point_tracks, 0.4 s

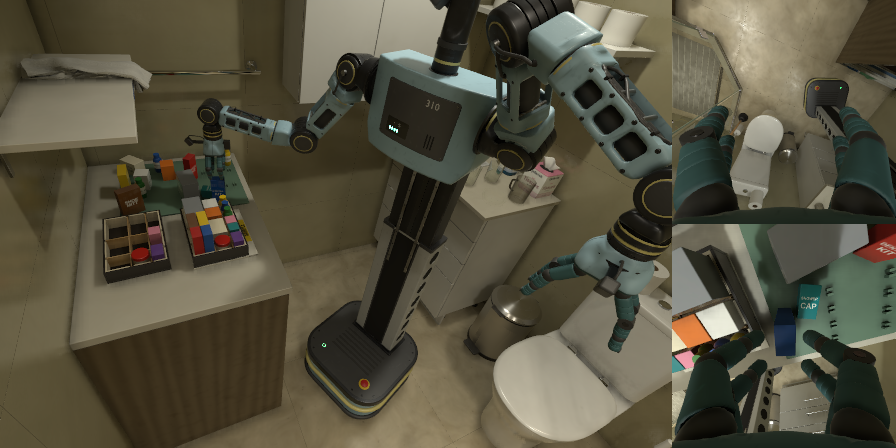R -424 -187 1260, -13 76 64, -14 -65 75, 39, tips 19 -28 131, 19 27 131, -19 28 131, -19 -27 131. L 370 131 553, -13 76 64, -71 -52 47, 112, tips 19 66 131, 19 -66 131, -19 -66 131, -19 66 131. Base. Camera 863, 13 -76 -64
0: (212.5, 139.6, 1.183)
1: (214.7, 174.8, 1.238)
2: (216.6, 165.8, 1.282)
3: (0.019, -0.028, 0.131)
4: (0.019, 0.027, 0.131)
5: (-0.019, 0.028, 0.131)
6: (-0.019, -0.027, 0.131)
10: (622.0, 252.7, 0.476)
11: (531.2, 281.7, 0.584)
12: (618.4, 335.2, 0.522)
13: (0.019, 0.066, 0.131)
14: (0.019, -0.066, 0.131)
15: (-0.019, -0.066, 0.131)
16: (-0.019, 0.066, 0.131)
base: (0.000, 0.000, 0.000)

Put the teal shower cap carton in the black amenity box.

0: (213.4, 148.6, 1.207)
1: (215.5, 182.7, 1.262)
2: (216.9, 173.6, 1.305)
4: (0.019, 0.028, 0.131)
6: (-0.019, -0.028, 0.131)
10: (622.0, 252.5, 0.476)
11: (531.1, 281.6, 0.584)
12: (618.3, 335.1, 0.522)
